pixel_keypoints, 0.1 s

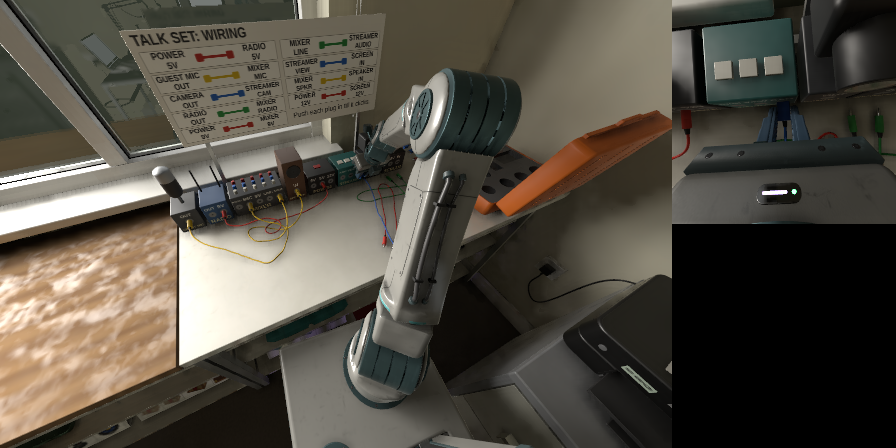R 94 -184 821, -20 24 95, 91 -31 27, 18. Base. Camera 547, 0 -66 -75

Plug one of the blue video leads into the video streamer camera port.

R536399500 B500500500
